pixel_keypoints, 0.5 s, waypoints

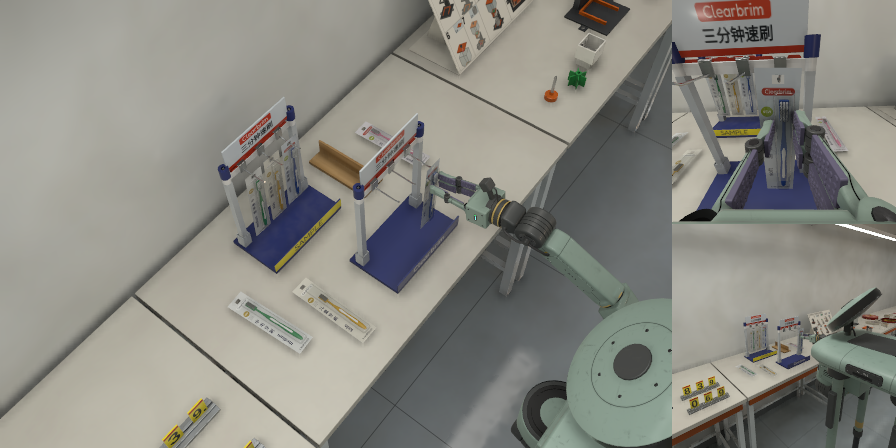R 247 -88 1723, -76 -39 52, 63 -64 44, 24. Base. Camera 1611, -6 -56 -83

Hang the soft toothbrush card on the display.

R639466507591444508601430506 B500500500
